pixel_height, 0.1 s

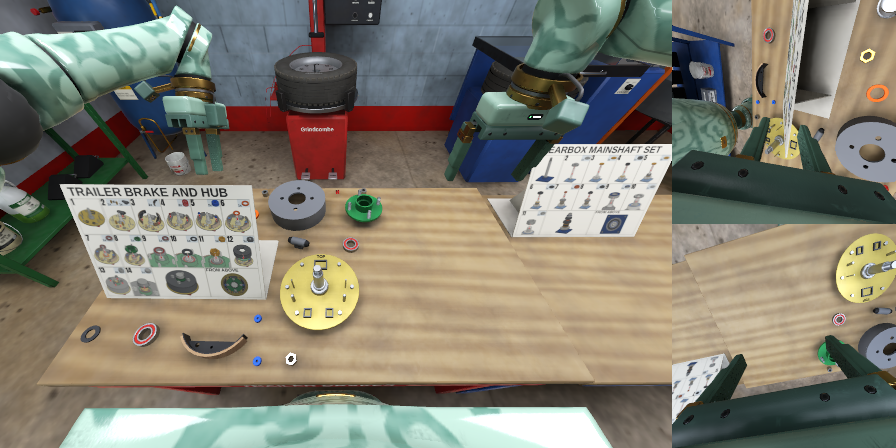R 260 241 319, 0 100 0, -100 0 0, 110. L -261 279 387, -1 88 -48, 14 47 87, 40. Base. Head 0 50. Camera 585, 0 77 64, 100 0 0

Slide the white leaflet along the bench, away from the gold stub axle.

R485171344500500500500 L215167296498488507500 B500500500
